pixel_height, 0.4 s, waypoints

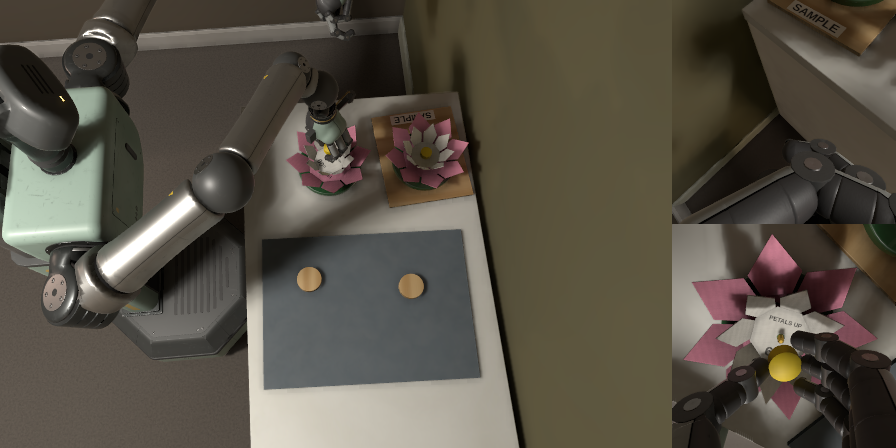R -22 1171 579, 6 100 -4, 78 -7 -62, 23, tips 0 -20 144, 23 15 146, 0 21 147, -23 14 146. L 44 1183 915, 53 76 -36, -68 13 -73, 0, tips 0 8 133, 23 39 43, 0 15 56, -23 40 39. Base. Camera 1291, 0 95 31, 100 0 0

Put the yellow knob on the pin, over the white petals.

R328148105498500498485t500504498i500500500m500492498r500500500 L353031109500500500500t500495499i500472479m500483468r500465480 B500500500
